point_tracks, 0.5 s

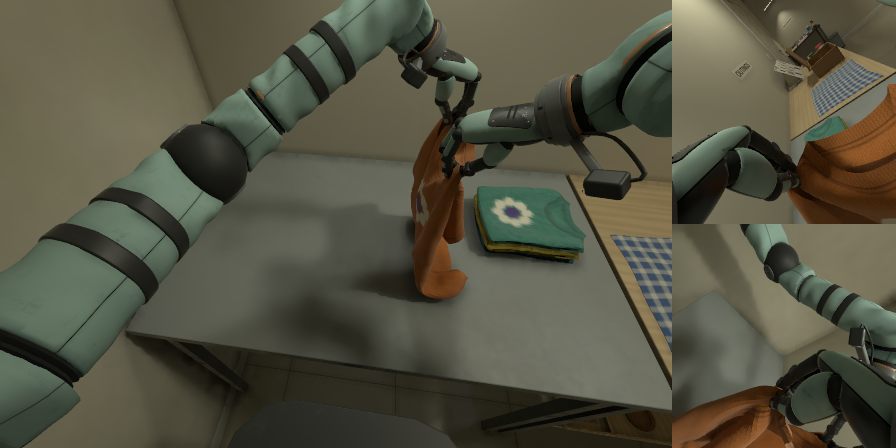R 164 -70 397, -3 43 90, -88 -45 19, 0, tips 14 38 103, 19 48 105, 5 44 104. L 186 -174 484, 15 59 79, -96 28 -3, 0, tips 15 -36 104, 19 -47 106, 6 -41 104. Base. Head 8 46. Camera 597, -1 -62 -78
0: (507.3, 96.8, 0.289)
1: (465.2, 173.3, 0.395)
2: (450.9, 167.2, 0.399)
3: (0.014, 0.038, 0.103)
4: (0.019, 0.048, 0.105)
5: (0.005, 0.044, 0.104)
10: (463.8, 36.2, 0.389)
11: (443.8, 118.0, 0.484)
12: (455.4, 114.6, 0.485)
13: (0.015, -0.036, 0.104)
14: (0.019, -0.047, 0.106)
15: (0.006, -0.041, 0.104)
base: (0.000, 0.000, 0.000)
head: (0.139, 0.803)

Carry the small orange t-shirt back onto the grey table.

0: (432.0, 135.3, 0.336)
1: (414.4, 195.7, 0.440)
2: (401.9, 190.2, 0.445)
3: (0.018, 0.068, 0.083)
4: (0.016, 0.025, 0.093)
5: (0.004, 0.036, 0.099)
10: (414.7, 72.6, 0.435)
11: (403.7, 141.2, 0.530)
12: (414.4, 138.3, 0.531)
13: (0.018, -0.070, 0.082)
14: (0.015, -0.021, 0.091)
15: (0.004, -0.032, 0.098)
head: (0.138, 0.803)
